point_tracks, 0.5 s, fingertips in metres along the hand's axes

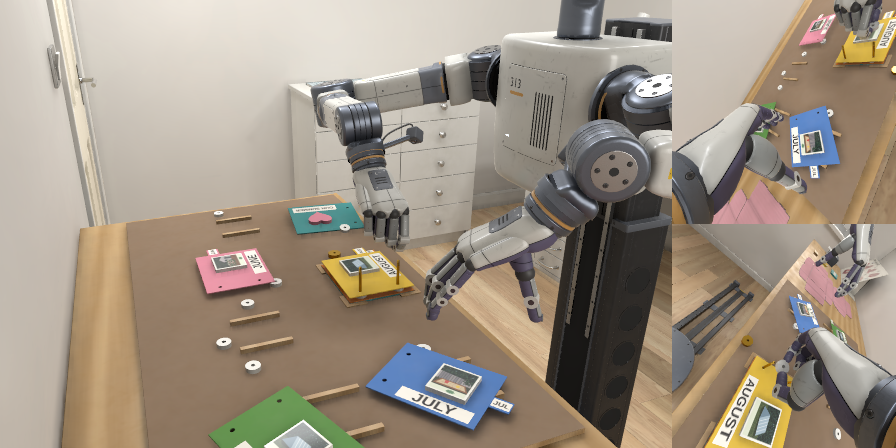R 91 42 1015, 1 92 39, 35 36 -87, 8, tips 18 31 106, 18 63 108, 6 44 67, -10 42 60, -21 40 54. L 179 100 717, 1 92 38, 97 8 -23, 96, tips 15 12 123, 21 -106 124, 4 -106 125, -13 -107 122, -28 -104 102. Base. Camera 518, -2 -92 -39
0: (390.2, 180.6, 0.968)
1: (385.2, 244.1, 1.027)
2: (392.1, 250.6, 1.003)
3 thumb: (0.018, 0.031, 0.106)
4 index: (0.018, 0.063, 0.108)
5 middle: (0.006, 0.044, 0.067)
6 ring: (-0.010, 0.042, 0.060)
7 little: (-0.021, 0.040, 0.054)
10: (492.6, 213.8, 0.671)
11: (534.0, 311.9, 0.703)
12: (435.2, 300.8, 0.730)
13 thumb: (0.015, 0.012, 0.123)
14 index: (0.021, -0.106, 0.124)
15 middle: (0.004, -0.106, 0.125)
16 ring: (-0.013, -0.107, 0.122)
17 little: (-0.028, -0.104, 0.102)
base: (0.000, 0.000, 0.000)

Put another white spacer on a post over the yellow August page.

0: (396.8, 191.2, 0.965)
1: (391.7, 254.7, 1.022)
2: (398.2, 260.7, 1.000)
3 thumb: (0.018, 0.032, 0.105)
4 index: (0.018, 0.061, 0.107)
10: (492.4, 213.3, 0.671)
11: (533.7, 311.4, 0.703)
12: (434.9, 300.3, 0.730)
